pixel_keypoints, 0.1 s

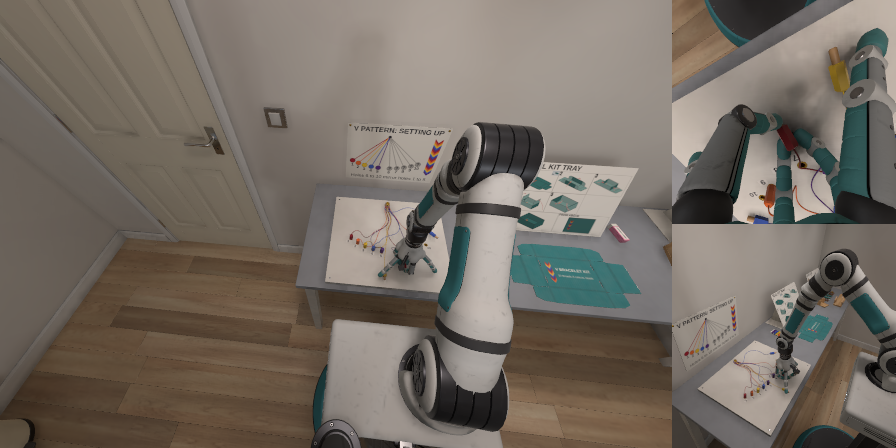R 269 165 951, 1 68 73, -8 -73 68, 21, tips 0 -17 144, 104 -34 137, 12 16 145, -11 15 145, -105 -34 136. Base. Camera 1703, 0 -59 -81

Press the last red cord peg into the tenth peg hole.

R573526509570567490566552503t500496502i505498496m501501501r498503502l494498495 B500500500
